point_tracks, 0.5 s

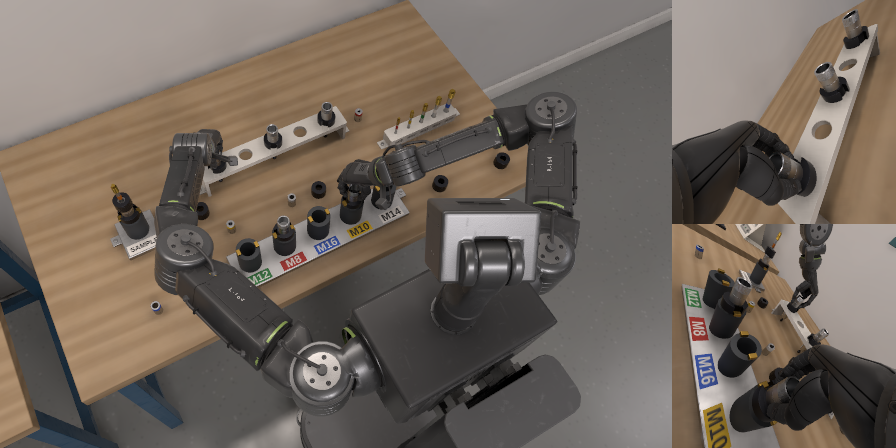R 38 -69 1348, -5 46 89, -89 -43 17, 19, tips 12 21 104, 19 53 105, 5 53 105, -9 36 47, -18 35 43. L -285 -156 1387, -5 45 89, -2 89 -46, 19, tips 12 -22 104, 20 -53 105, 4 -54 105, -8 -33 52, -17 -33 46. Base. Camera 1284, 5 -45 -89
0: (356.2, 164.5, 1.241)
1: (359.3, 196.7, 1.344)
2: (344.1, 189.5, 1.351)
3: (0.012, 0.021, 0.104)
4: (0.019, 0.053, 0.105)
5: (0.005, 0.053, 0.105)
6: (-0.009, 0.036, 0.047)
7: (-0.018, 0.035, 0.043)
10: (207.4, 126.6, 1.281)
11: (213.7, 164.0, 1.378)
12: (215.6, 150.1, 1.396)
13: (0.012, -0.022, 0.104)
14: (0.020, -0.053, 0.105)
15: (0.004, -0.054, 0.105)
16: (-0.008, -0.033, 0.052)
17: (-0.017, -0.033, 0.046)
base: (0.000, 0.000, 0.000)

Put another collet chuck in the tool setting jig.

0: (356.2, 163.5, 1.237)
1: (360.3, 196.3, 1.340)
2: (343.1, 188.3, 1.347)
3: (0.012, 0.018, 0.104)
4: (0.019, 0.055, 0.105)
5: (0.005, 0.056, 0.105)
10: (203.2, 109.7, 1.227)
11: (210.4, 147.2, 1.328)
12: (211.7, 138.3, 1.339)
13: (0.015, -0.048, 0.094)
14: (0.018, -0.041, 0.100)
15: (0.004, -0.041, 0.099)
16: (-0.008, -0.033, 0.049)
17: (-0.018, -0.034, 0.043)
